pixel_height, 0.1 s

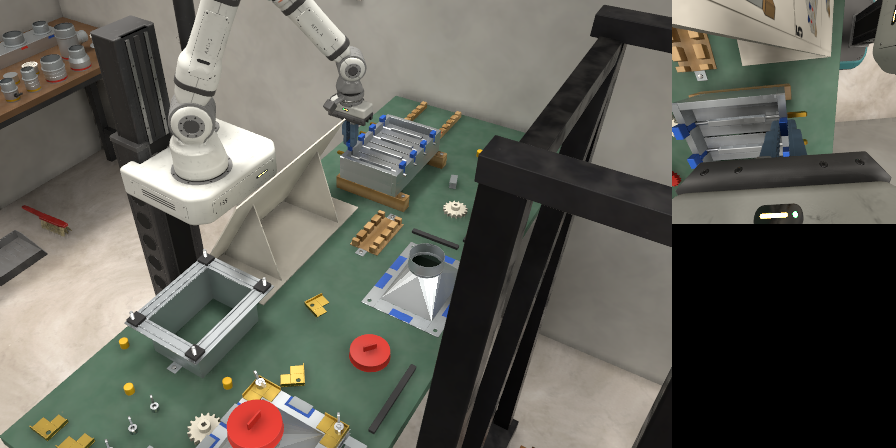R 30 912 1445, 0 100 1, -84 -1 54, 11. Base. Camera 1051, -1 64 77, 100 1 0

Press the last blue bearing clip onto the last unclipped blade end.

R349143126500500500489 B500500500
